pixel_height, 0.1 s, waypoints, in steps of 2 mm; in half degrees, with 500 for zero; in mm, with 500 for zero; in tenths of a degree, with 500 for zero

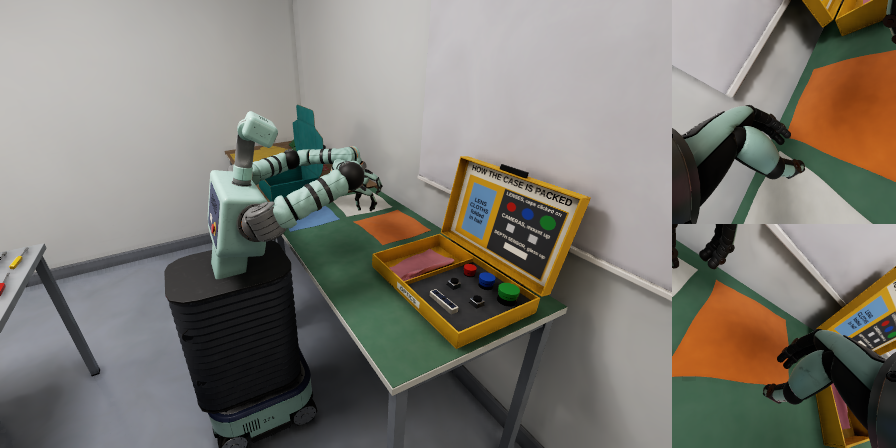R 98 635 1364, 0 100 0, 100 0 -6, 35, tips 12 15 104, 18 63 105, 4 63 105. L 142 634 1536, 1 100 0, -100 1 7, 35, tips 12 -16 105, 18 -63 105, 3 -64 105. Base. Camera 1556, -2 46 89, 100 4 0

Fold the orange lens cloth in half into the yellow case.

R373210454500487501499t500500500i500501500m500500500 L373194455500487501501t500500500i500500500m500500500 B500500500
